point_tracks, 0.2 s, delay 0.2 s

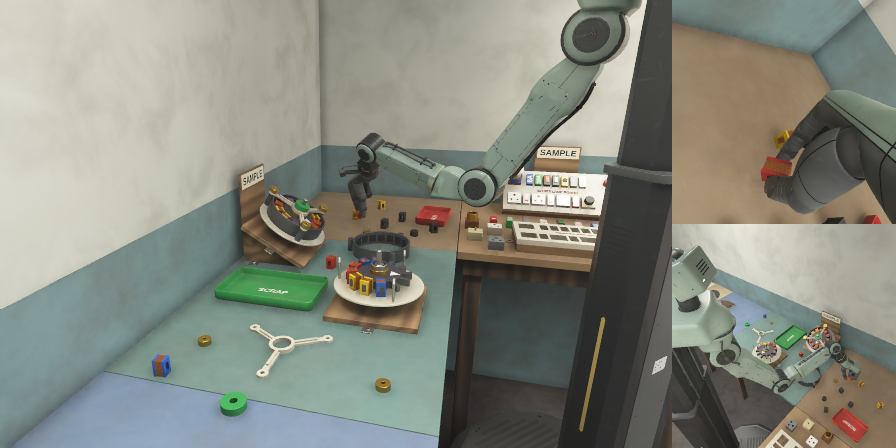R 84 -45 1565, 15 92 36, -29 -31 91, 6, tips 22 37 148, 22 71 150, 8 54 77, -14 51 69. Base. Camera 512, 0 -95 -32
0: (355.4, 175.1, 1.522)
1: (361.4, 210.6, 1.553)
2: (358.7, 208.4, 1.577)
3: (0.022, 0.037, 0.148)
4: (0.022, 0.071, 0.150)
5: (0.008, 0.054, 0.077)
6: (-0.014, 0.051, 0.069)
base: (0.000, 0.000, 0.000)

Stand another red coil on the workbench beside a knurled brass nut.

0: (352.2, 177.2, 1.511)
1: (361.0, 210.7, 1.555)
2: (357.5, 209.3, 1.571)
3: (0.022, 0.043, 0.148)
4: (0.022, 0.065, 0.148)
6: (-0.014, 0.051, 0.068)
